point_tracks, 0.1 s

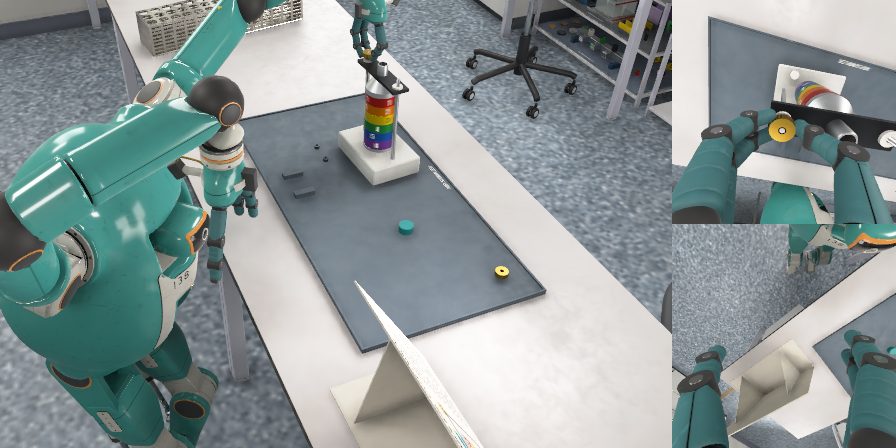R -157 22 1110, -1 76 65, 21 -64 74, 126, tips 0 -75 146, 12 74 147, -12 74 147. L 79 -405 1751, -1 75 66, 56 55 -62, 17, tips 0 18 144, 12 -17 146, -12 -17 146. Base. Camera 1108, 1 -76 -65
0: (223.4, 173.3, 1.032)
1: (214.7, 270.7, 1.056)
2: (244.9, 207.3, 1.164)
3: (0.000, -0.075, 0.146)
4: (0.012, 0.074, 0.147)
5: (-0.012, 0.074, 0.147)
10: (370.5, 4.0, 1.672)
11: (372.9, 55.2, 1.739)
12: (363.7, 48.8, 1.763)
13: (0.000, 0.018, 0.144)
14: (0.012, -0.017, 0.146)
15: (-0.012, -0.017, 0.146)
base: (0.000, 0.000, 0.000)

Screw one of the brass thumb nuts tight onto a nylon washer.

0: (223.4, 173.1, 1.032)
1: (214.8, 270.5, 1.056)
2: (245.0, 207.1, 1.164)
10: (370.3, 3.6, 1.671)
11: (368.8, 54.0, 1.742)
12: (367.7, 49.4, 1.759)
13: (0.000, -0.005, 0.133)
14: (0.012, 0.002, 0.138)
15: (-0.012, 0.002, 0.138)
